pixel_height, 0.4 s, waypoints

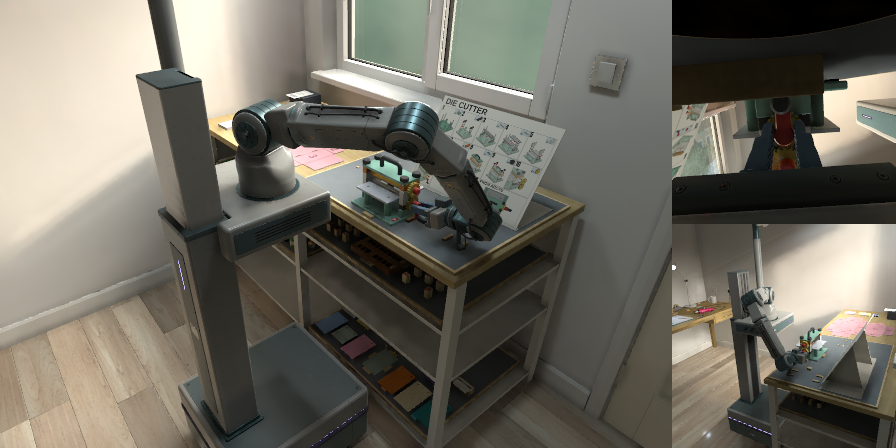R 225 672 1187, -60 21 77, -79 1 -62, 21. Base. Camera 738, -1 52 85, 100 2 0

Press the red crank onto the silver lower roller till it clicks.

R415205066500500500479 B500500499
